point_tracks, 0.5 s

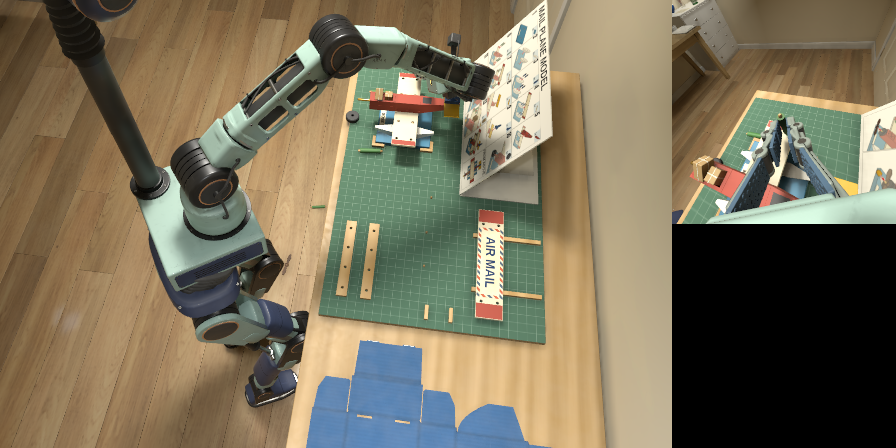R 222 -394 1593, -28 -31 91, 93 -33 17, 11. Base. Camera 2176, -1 -50 -87
0: (442.2, 73.3, 1.484)
1: (416.3, 70.7, 1.590)
2: (427.2, 67.3, 1.596)
base: (0.000, 0.000, 0.000)

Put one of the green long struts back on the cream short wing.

0: (441.2, 75.2, 1.490)
1: (415.8, 72.4, 1.596)
2: (425.4, 69.3, 1.601)
